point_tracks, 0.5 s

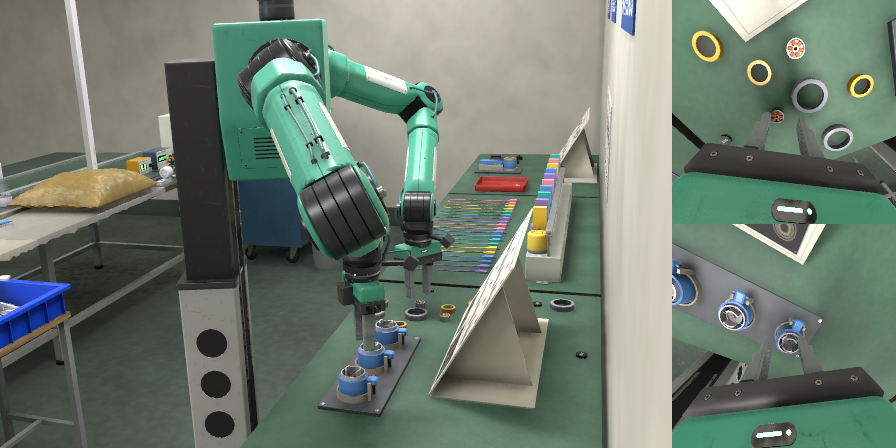R 53 213 1376, 4 96 27, 29 25 -92, 39. L 201 163 1796, 3 97 25, -84 16 -51, 39. Base. Camera 684, -5 -96 -26
0: (361.7, 276.8, 1.343)
1: (358.5, 331.3, 1.403)
2: (368.9, 343.8, 1.348)
10: (417.2, 242.4, 1.766)
11: (407.9, 292.4, 1.780)
12: (426.9, 287.4, 1.811)
base: (0.000, 0.000, 0.000)

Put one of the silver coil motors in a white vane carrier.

0: (361.8, 276.9, 1.343)
1: (358.6, 331.3, 1.403)
2: (369.0, 343.9, 1.348)
10: (418.2, 242.0, 1.776)
11: (409.0, 291.7, 1.792)
12: (428.4, 286.7, 1.820)
